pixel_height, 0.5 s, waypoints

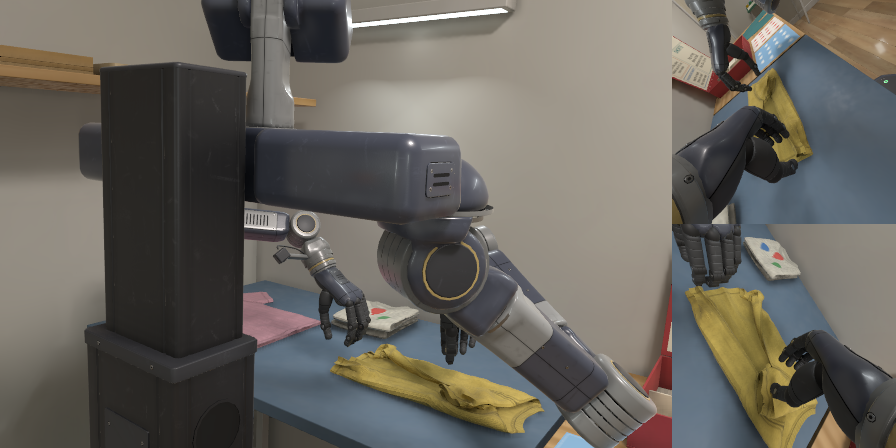R 225 390 1007, -1 100 -7, 14 8 99, 36, tips 15 22 124, 21 73 125, 4 72 125, -12 73 121, -28 75 109. L 21 409 1121, 0 100 -1, -81 1 58, 36, tips 15 -21 124, 21 -72 126, 4 -72 125, -12 -73 122, -28 -75 110. Base. Camera 484, 1 16 99, 100 -4 0

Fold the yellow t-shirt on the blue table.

R410327096508431501500t500500500i500500500m500500500r500500500l500500500 L340349048500503498500t500500500i500500500m500500500r500500500l500500500 B500500500
